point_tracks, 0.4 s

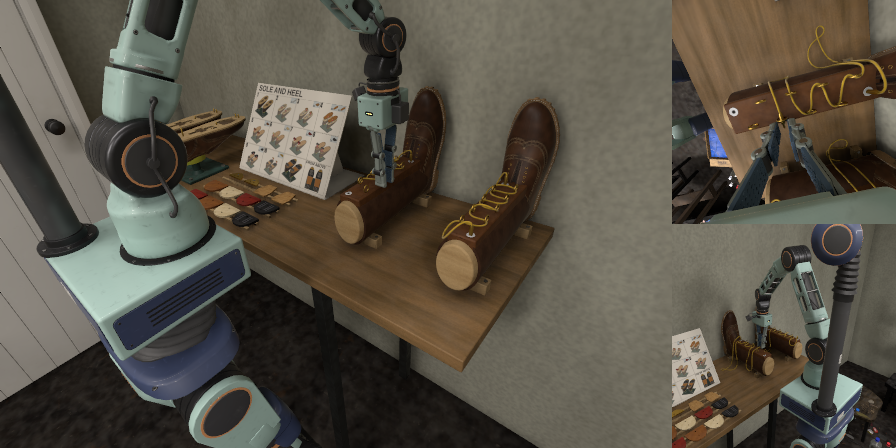R 109 -109 837, 9 83 55, 66 -46 60, 16. Base. Camera 534, -8 -84 -54
0: (382.7, 121.7, 0.772)
1: (378.9, 177.5, 0.827)
2: (388.2, 171.4, 0.848)
base: (0.000, 0.000, 0.000)

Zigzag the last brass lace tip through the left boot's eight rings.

0: (382.7, 123.4, 0.774)
1: (379.0, 178.9, 0.829)
2: (388.3, 172.7, 0.851)
